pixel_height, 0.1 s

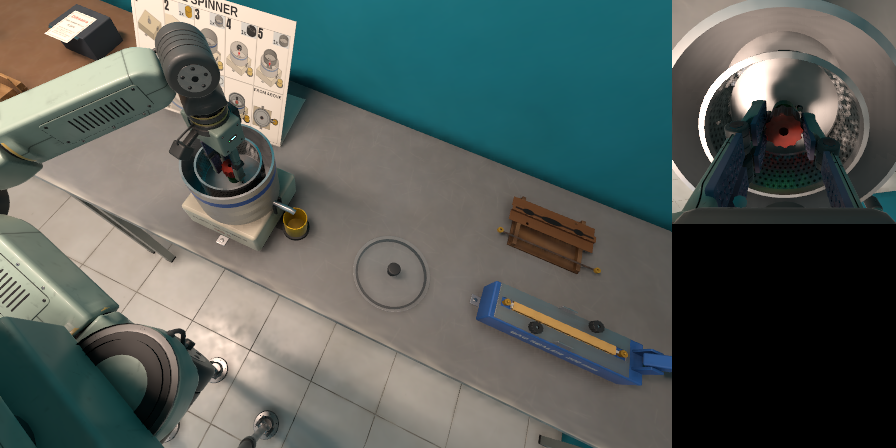R -177 555 373, 0 100 0, 81 0 -58, 33. Base. Camera 726, 6 91 41, 100 -7 0

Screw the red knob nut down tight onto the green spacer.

R229166171500500500511 B500500500
